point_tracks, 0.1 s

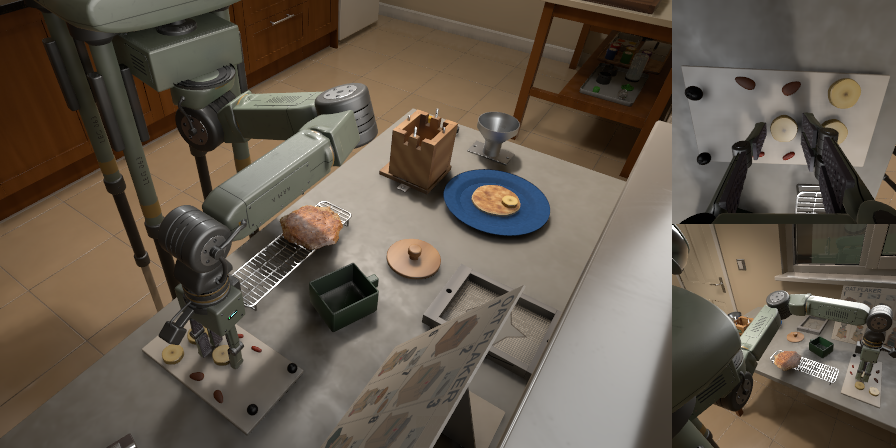R -182 201 793, -1 74 67, -83 -38 41, 44. Base. Camera 711, 1 -74 -67
0: (209.8, 300.6, 0.712)
1: (236.5, 358.3, 0.780)
2: (207.0, 338.8, 0.806)
base: (0.000, 0.000, 0.000)

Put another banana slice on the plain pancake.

0: (209.8, 300.6, 0.712)
1: (233.4, 356.3, 0.782)
2: (209.8, 340.7, 0.803)
